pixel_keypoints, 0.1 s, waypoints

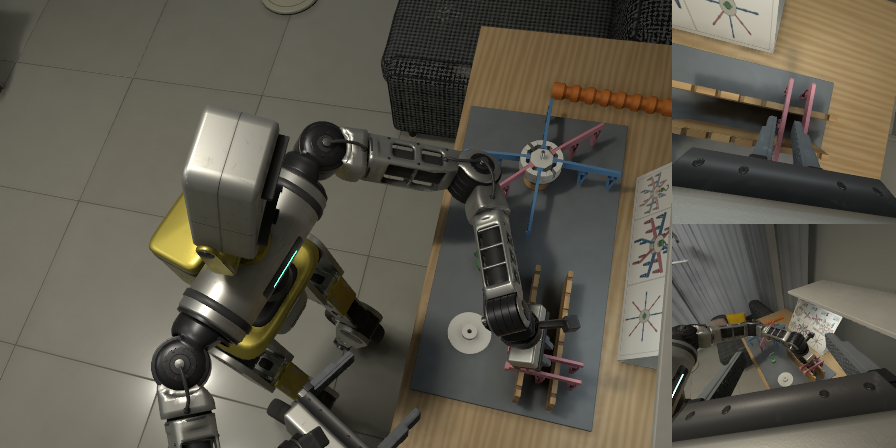R 57 222 924, 71 -55 45, 71 52 -48, 110. L 395 244 1297, 52 44 73, -26 90 -36, 22. Base. Camera 1443, -16 -41 -90

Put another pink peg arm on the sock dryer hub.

R477837500 L685664517704711516707679516 B500500500
